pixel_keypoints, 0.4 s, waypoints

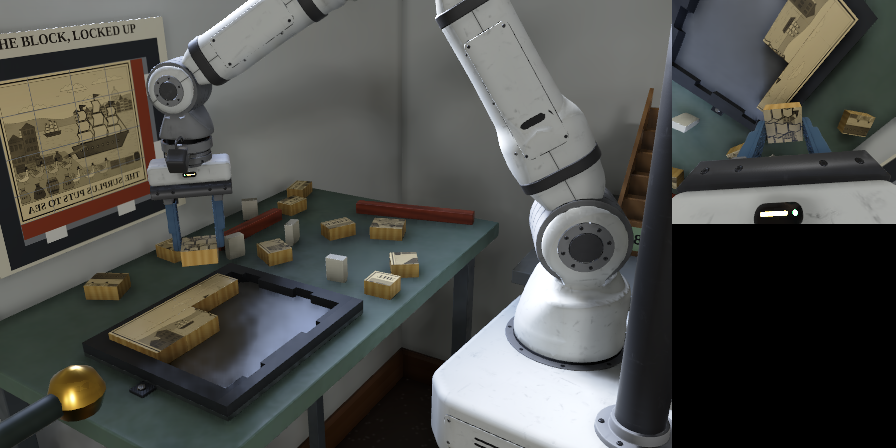R -201 23 959, 4 93 37, -99 9 -14, 50. Base. Camera 461, -4 -93 -37

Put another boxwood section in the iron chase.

R373434438401562423364553459 B500500500
